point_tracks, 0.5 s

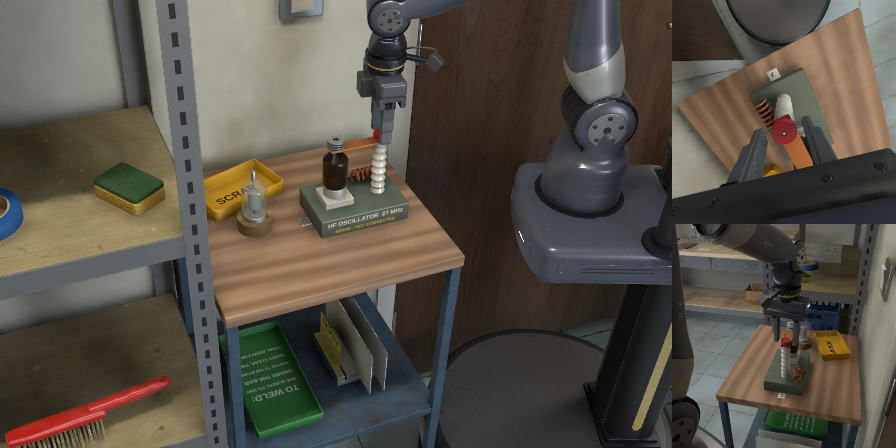R 80 -167 1489, -2 79 61, 24 60 -76, 42. Base. Camera 954, 2 -79 -62
0: (384.0, 67.7, 1.416)
1: (375.5, 119.8, 1.513)
2: (385.3, 138.0, 1.466)
base: (0.000, 0.000, 0.000)

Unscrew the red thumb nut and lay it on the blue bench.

0: (383.7, 67.5, 1.415)
1: (378.4, 125.7, 1.497)
2: (381.6, 131.6, 1.481)
